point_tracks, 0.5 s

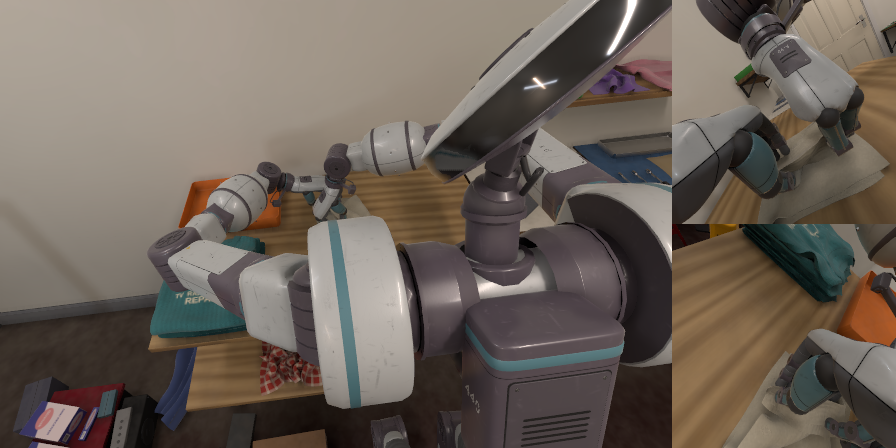R 14 4 1191, 45 56 70, -86 46 19, 0, tips 21 44 153, 29 63 154, 8 63 156. L -20 -72 1258, 48 55 68, -85 48 21, 31, tips 21 -32 153, 30 -83 155, 6 -83 155. Base. Camera 1660, -6 -71 -71
0: (322.3, 203.5, 1.107)
1: (341.5, 222.8, 1.189)
2: (336.5, 225.5, 1.193)
3: (0.021, 0.044, 0.153)
4: (0.029, 0.063, 0.154)
5: (0.008, 0.063, 0.156)
10: (312.2, 182.5, 1.176)
11: (323.7, 206.7, 1.263)
12: (335.5, 199.8, 1.252)
13: (0.021, -0.032, 0.153)
14: (0.030, -0.083, 0.155)
15: (0.006, -0.083, 0.155)
base: (0.000, 0.000, 0.000)

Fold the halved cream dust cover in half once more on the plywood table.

3: (0.026, 0.083, 0.136)
4: (0.029, 0.040, 0.142)
5: (0.007, 0.048, 0.147)
10: (309.6, 176.5, 1.161)
11: (321.0, 201.6, 1.249)
12: (333.0, 194.7, 1.238)
13: (0.022, -0.032, 0.153)
